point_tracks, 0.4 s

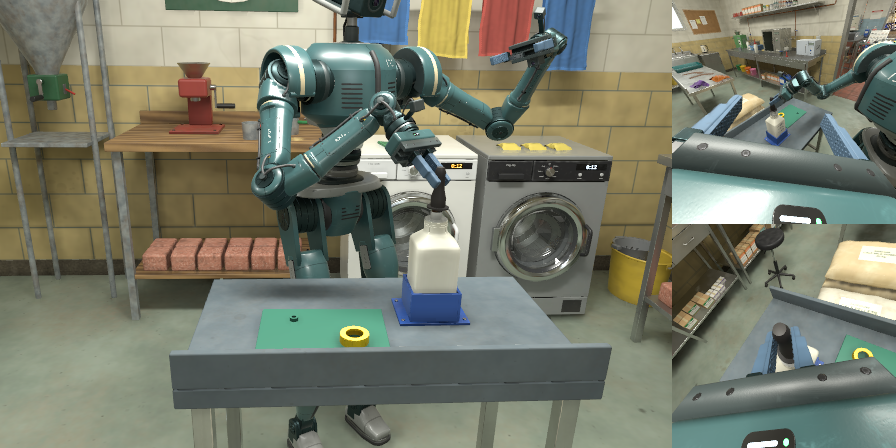R 210 -89 1110, 49 78 -39, -77 18 -61, 21. L 450 -426 1368, -69 35 -63, -66 4 75, 110. Base. Camera 567, 1 -95 -32
0: (405.9, 136.9, 1.157)
1: (444.6, 177.7, 1.122)
2: (431.5, 180.4, 1.098)
10: (536.6, 46.1, 1.443)
11: (491.8, 60.0, 1.417)
12: (538.9, 45.9, 1.319)
base: (0.000, 0.000, 0.000)

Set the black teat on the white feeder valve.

0: (405.0, 139.4, 1.160)
1: (443.5, 180.1, 1.125)
2: (430.6, 182.8, 1.101)
10: (536.6, 46.2, 1.443)
11: (491.8, 60.1, 1.417)
12: (538.9, 45.9, 1.319)
